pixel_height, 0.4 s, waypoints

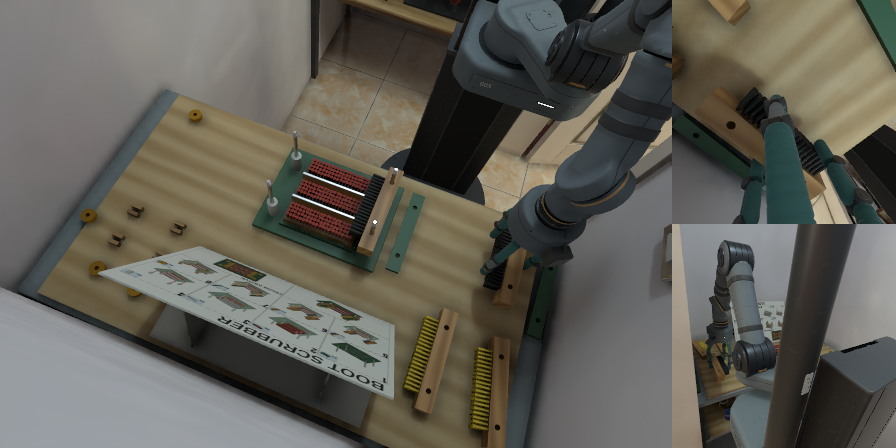R 368 769 286, 0 100 0, -93 0 37, 80. Base. Camera 838, 5 91 41, 100 -5 0

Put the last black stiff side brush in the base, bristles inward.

R509228172500526500490 B500500500
